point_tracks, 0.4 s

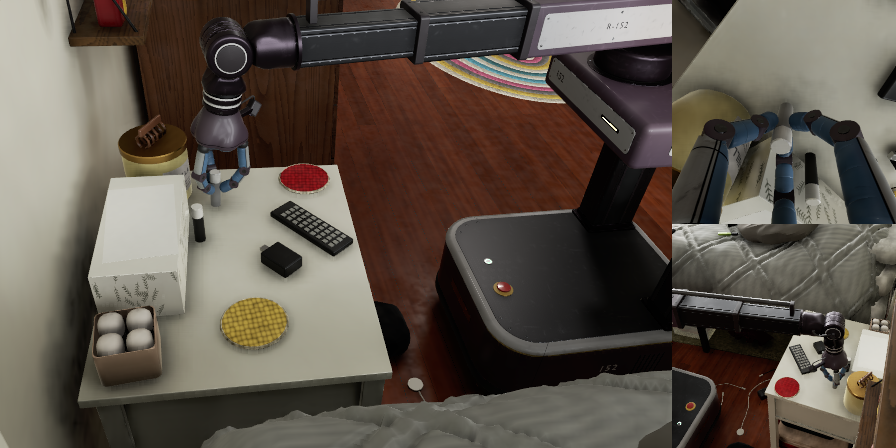R -207 -70 1029, -19 76 62, 49 62 -62, 13, tips 0 -15 146, 12 7 145, -12 7 145. Camera 648, 5 -78 -63
0: (219.4, 121.7, 0.955)
1: (211.2, 176.8, 1.039)
2: (218.1, 187.8, 1.019)
3: (0.000, -0.015, 0.146)
4: (0.012, 0.007, 0.145)
5: (-0.012, 0.007, 0.145)

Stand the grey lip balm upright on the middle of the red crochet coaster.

0: (219.0, 116.1, 0.949)
1: (212.1, 174.2, 1.029)
2: (216.3, 180.8, 1.017)
3: (0.000, -0.008, 0.143)
4: (0.003, 0.002, 0.141)
5: (-0.003, 0.002, 0.141)
